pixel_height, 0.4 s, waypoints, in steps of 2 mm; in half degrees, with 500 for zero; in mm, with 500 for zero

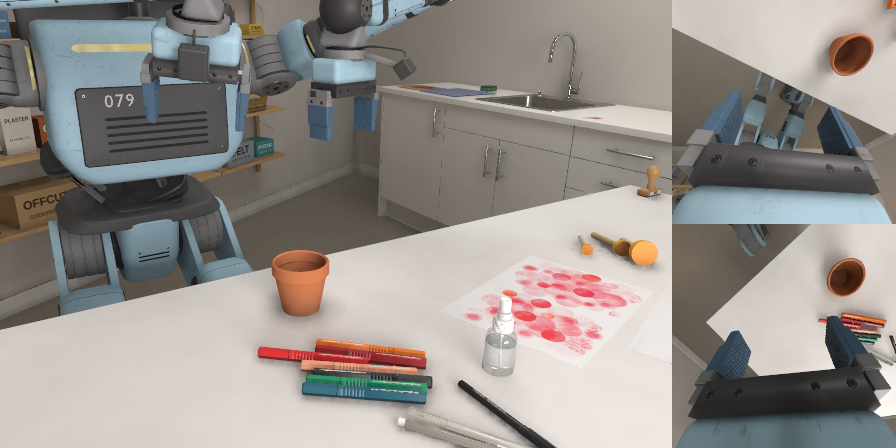R -169 105 693, -14 96 25, 99 11 11, 94. L 13 153 876, 0 100 1, -66 0 -75, 94. Camera 1301, 0 34 94, 100 -1 0

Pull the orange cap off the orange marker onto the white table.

R208133586512527512500 L363170549499482500460
